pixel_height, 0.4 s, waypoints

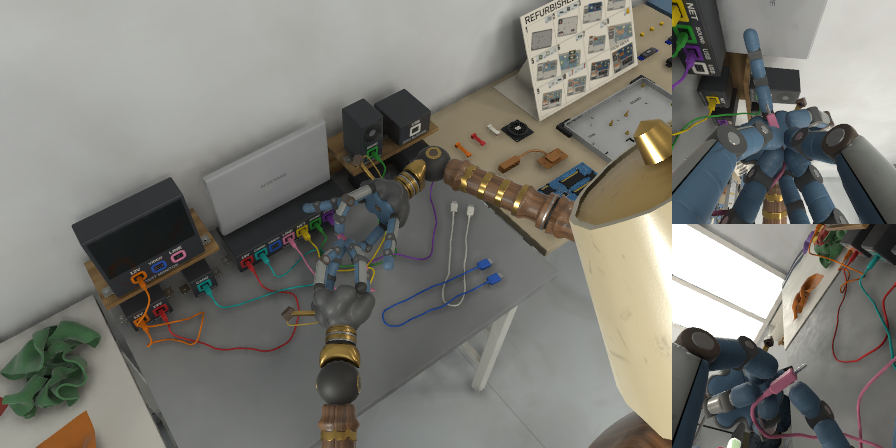R -41 1005 724, -76 9 -65, 25 96 -16, 22, tips 0 -21 163, 143 0 160, 0 21 163, -143 0 160. L -30 997 689, 5 -9 99, -78 -63 -1, 6, tips 0 13 179, 13 0 179, 0 -13 179, -13 0 179. Base. Camera 1184, -4 80 60, 100 5 0

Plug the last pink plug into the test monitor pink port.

R339237180500500500490t500505500i504500496m500495500r497500497 L345248188500500500499t500499500i500500499m500501500r500500500 B500500500
